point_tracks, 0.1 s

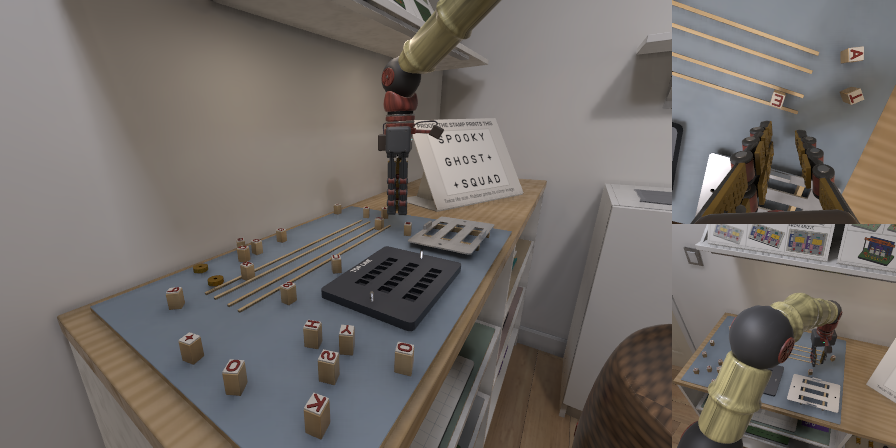R 149 -47 745, 4 95 31, 28 -31 91, 27. Camera 261, -3 -95 -31
0: (398.3, 152.3, 0.708)
1: (396.0, 205.8, 0.724)
2: (398.0, 201.0, 0.767)

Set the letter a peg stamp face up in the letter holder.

0: (381.4, 151.1, 0.761)
1: (380.0, 201.0, 0.776)
2: (382.1, 196.7, 0.819)
